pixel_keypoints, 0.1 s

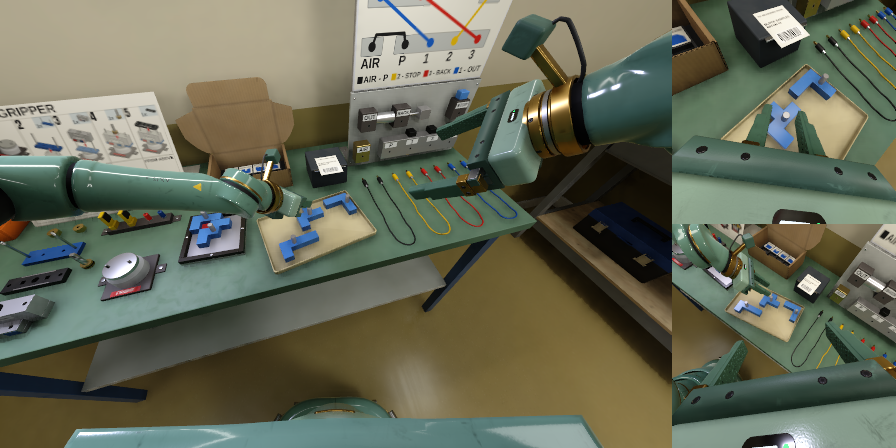R 145 -95 332, -52 3 86, 47 -83 31, 110. L -92 -62 587, 38 -5 93, 86 40 -33, 34. Base. Camera 497, 0 -64 -76

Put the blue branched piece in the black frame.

R700355500581455500610358500 L441463518477472514461461514 B500500500
